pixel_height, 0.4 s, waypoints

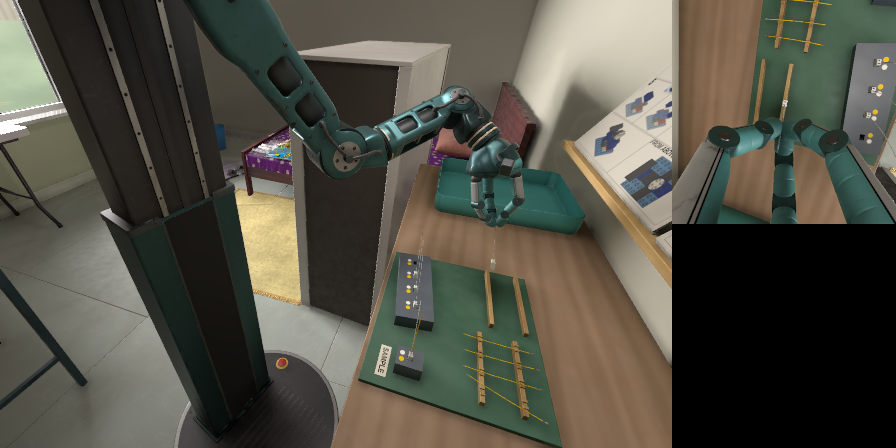R 330 342 538, 18 94 -30, -73 33 60, 0, tips 0 -11 153, 4 2 152, -3 2 152. Base. Camera 572, 1 55 83, 100 -2 0

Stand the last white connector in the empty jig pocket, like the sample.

R437215188496482520500t500507497i490494493m509496495 B500500500
